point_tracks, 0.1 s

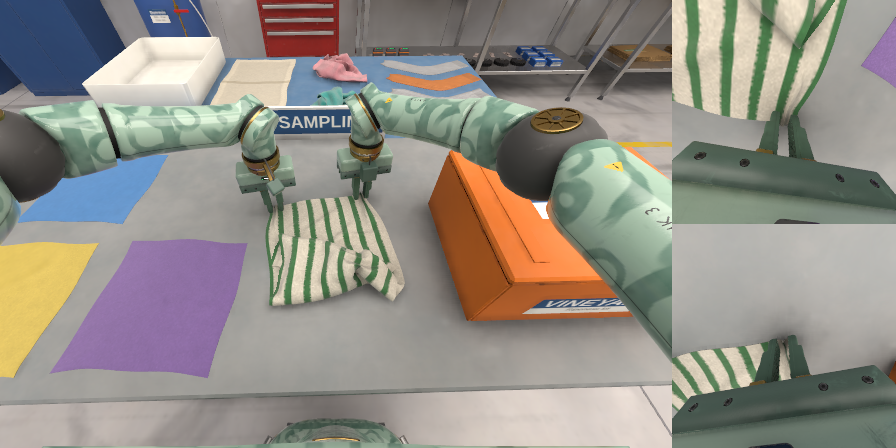R 60 -75 643, 0 62 79, 98 -16 13, 14. L -142 -43 617, 1 62 79, -98 17 -13, 13. Base. Head 0 52. Camera 470, 0 -62 -78
0: (364.1, 150.9, 0.548)
1: (353.0, 193.0, 0.641)
2: (366.5, 190.9, 0.645)
10: (262.9, 164.0, 0.522)
11: (267.1, 205.9, 0.615)
12: (281.5, 203.6, 0.619)
base: (0.000, 0.000, 0.000)
head: (0.000, 0.900)

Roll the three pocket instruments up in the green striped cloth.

0: (362.4, 151.8, 0.551)
1: (352.5, 193.5, 0.643)
2: (364.3, 191.7, 0.647)
10: (264.2, 164.8, 0.525)
11: (269.0, 206.3, 0.617)
12: (281.7, 204.3, 0.621)
